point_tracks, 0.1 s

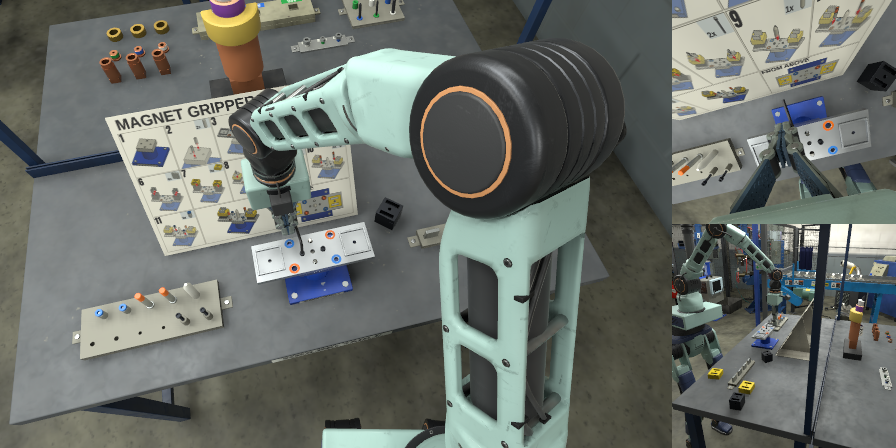R -91 2 784, 0 46 89, 97 -21 11, 0. Base. Camera 824, 0 -46 -89
0: (278.3, 189.7, 0.677)
1: (280.7, 225.1, 0.783)
2: (291.3, 222.8, 0.785)
base: (0.000, 0.000, 0.000)

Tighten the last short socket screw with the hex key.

0: (283.1, 187.6, 0.679)
1: (284.9, 222.9, 0.785)
2: (295.5, 220.6, 0.787)
